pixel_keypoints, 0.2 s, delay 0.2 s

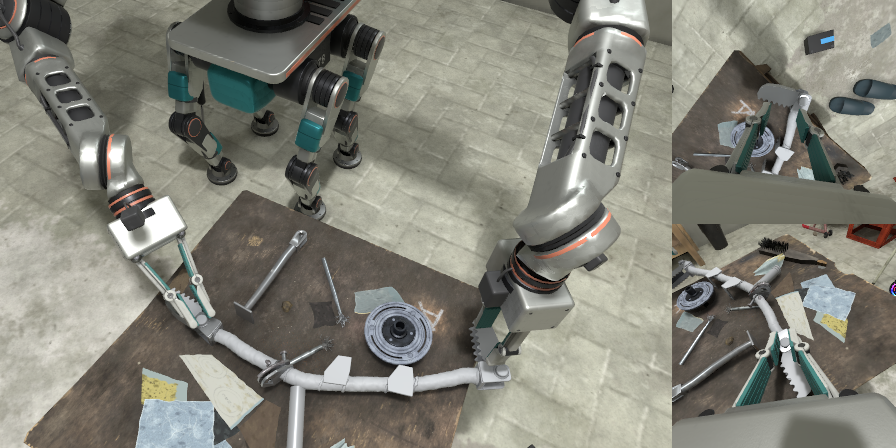R -215 136 762, 48 87 12, -77 48 -41, 17. L 224 163 708, -3 61 79, 12 79 -61, 46. Camera 750, 4 -61 -79

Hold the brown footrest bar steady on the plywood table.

R322530500371622498353637502 L642644468626736472614670474
